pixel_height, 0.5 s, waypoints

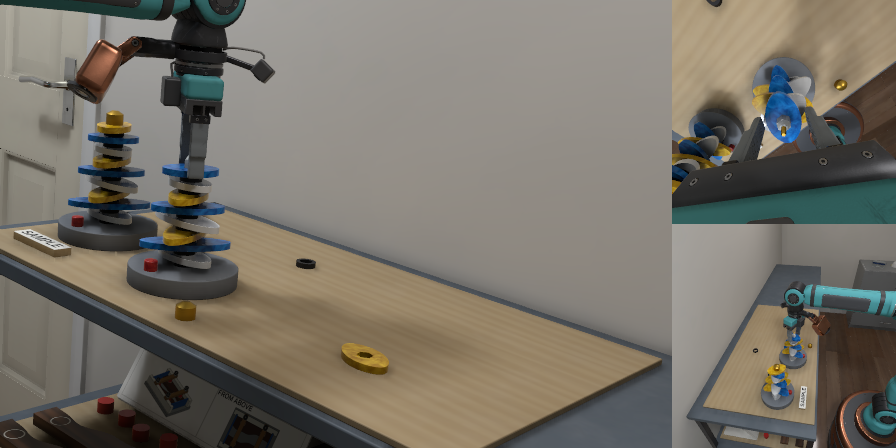R -166 243 1271, 0 100 0, 31 0 -95, 57. Base. Camera 417, 3 23 97, 99 -11 0

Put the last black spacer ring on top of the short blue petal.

R207148196500499500501 B500500500
